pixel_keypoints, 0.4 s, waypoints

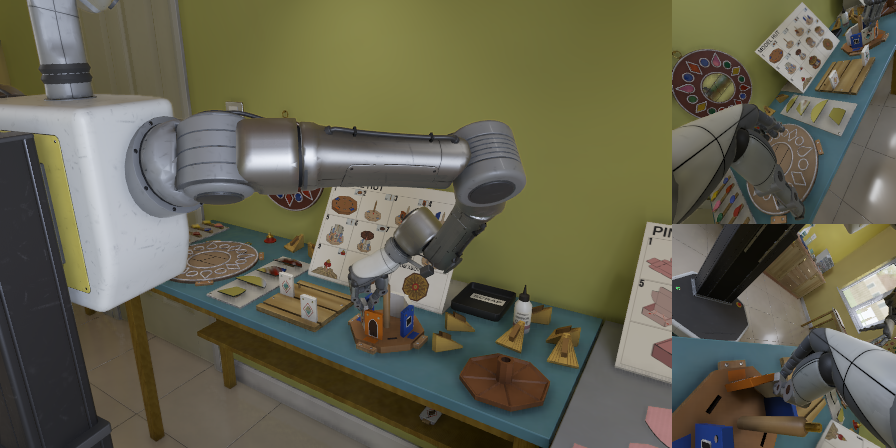R 68 186 1161, -4 79 62, -99 5 -13, 0, tips 17 41 134, 18 61 135, 7 49 68, -11 47 60. L -497 -25 1400, 3 94 33, -91 16 -39, 104, tips 9 10 133, 25 -112 135, 6 -113 135, -11 -113 131. Base. Camera 650, -3 -94 -33

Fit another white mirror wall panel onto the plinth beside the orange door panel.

R532565501532621501524622501t504536481i507466480m500500500r500499500 L316423500t500500500m500500500
